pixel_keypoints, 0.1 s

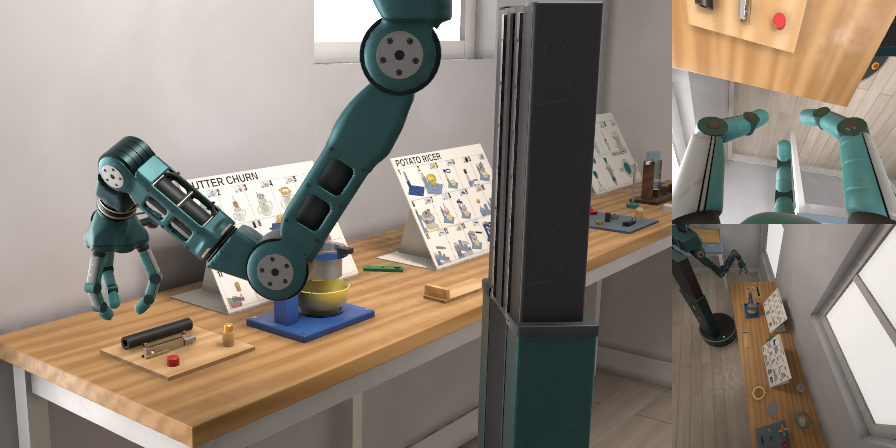R -338 127 1375, 1 98 22, 53 18 -83, 42, tips 0 -30 152, 26 15 152, -25 15 153. Base. Camera 567, 0 -98 -21

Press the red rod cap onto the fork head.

R300522536297621536310637534t500500500i501500500m500500499 B500500500
